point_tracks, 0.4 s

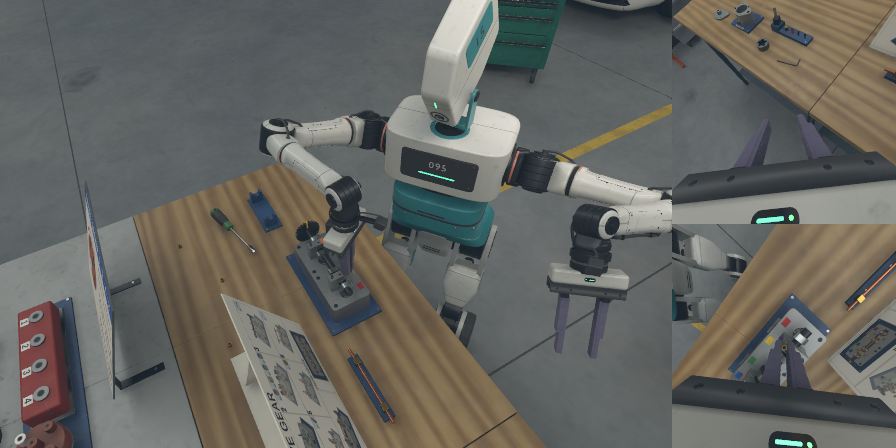R 28 109 1113, 5 67 74, -48 67 -57, 9. L 479 248 874, -2 98 22, -96 -9 27, 50. Base. Camera 1025, -5 -68 -73
0: (344.7, 235.3, 1.025)
1: (348.7, 261.7, 1.122)
2: (343.4, 269.9, 1.105)
10: (583.4, 290.4, 0.847)
11: (555.3, 343.9, 0.883)
12: (593.9, 349.6, 0.864)
base: (0.000, 0.000, 0.000)

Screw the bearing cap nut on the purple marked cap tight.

0: (345.3, 235.7, 1.024)
1: (350.9, 266.0, 1.112)
2: (343.1, 267.4, 1.111)
10: (583.5, 290.9, 0.847)
11: (555.4, 344.5, 0.883)
12: (594.0, 350.2, 0.864)
